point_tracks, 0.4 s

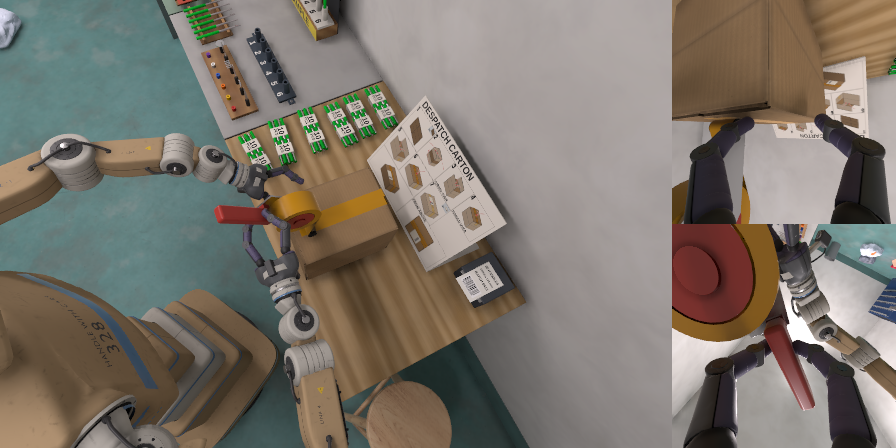R -163 -10 809, -39 -87 30, -88 45 17, 17, tips 0 -18 145, 0 16 146. L -103 -76 1010, 82 27 51, 8 -93 37, 69, tips 0 43 146, 0 -42 146. Base. Camera 1133, 4 -35 -94
0: (277.4, 269.8, 0.773)
1: (265.5, 214.4, 0.806)
2: (250.6, 222.3, 0.812)
3: (0.000, -0.018, 0.145)
4: (0.000, 0.016, 0.146)
10: (254.0, 179.4, 0.950)
11: (298.0, 179.4, 1.027)
12: (294.1, 209.7, 0.994)
13: (0.000, 0.043, 0.146)
14: (0.000, -0.042, 0.146)
base: (0.000, 0.000, 0.000)

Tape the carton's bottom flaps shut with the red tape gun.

0: (277.7, 270.1, 0.774)
1: (262.8, 216.4, 0.809)
2: (253.8, 221.1, 0.812)
3: (0.000, 0.015, 0.127)
4: (0.000, -0.029, 0.116)
10: (261.1, 179.1, 0.957)
11: (303.8, 179.0, 1.035)
12: (300.5, 208.4, 1.004)
14: (0.000, -0.039, 0.147)
base: (-0.012, 0.007, 0.000)
